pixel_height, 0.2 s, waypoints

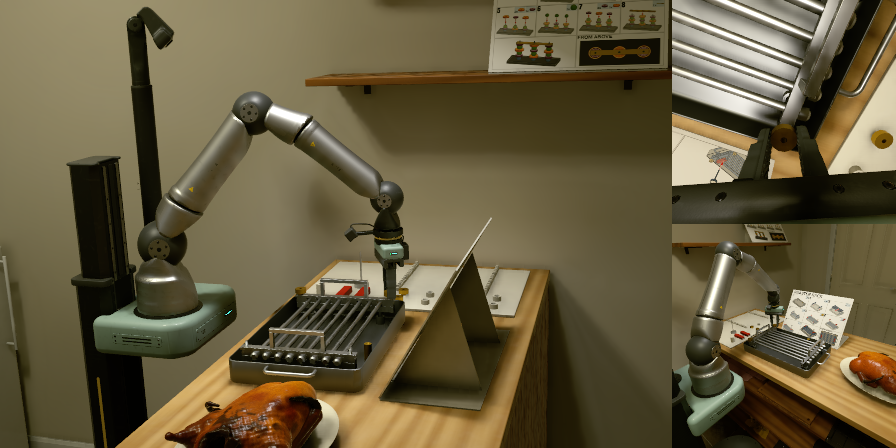R 101 606 1885, 0 100 1, -15 0 99, 26. Base. Camera 690, -1 23 97, 100 4 0

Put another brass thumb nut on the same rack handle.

R389290085500499500515
